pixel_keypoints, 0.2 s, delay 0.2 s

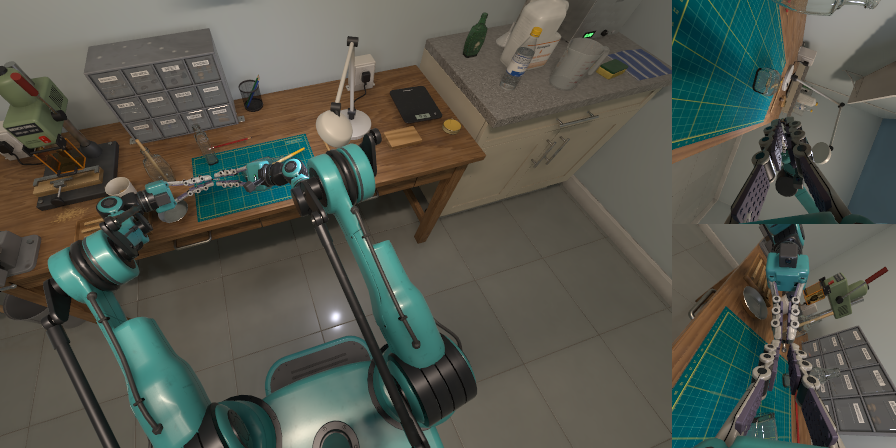R -360 -143 955, -95 2 31, -12 -94 -31, 13. L -411 -134 955, 81 -38 45, -16 -88 -46, 7. Camera 865, 0 -51 -86

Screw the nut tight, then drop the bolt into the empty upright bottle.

R419427500387436498386427502 L330455500369432502371439498
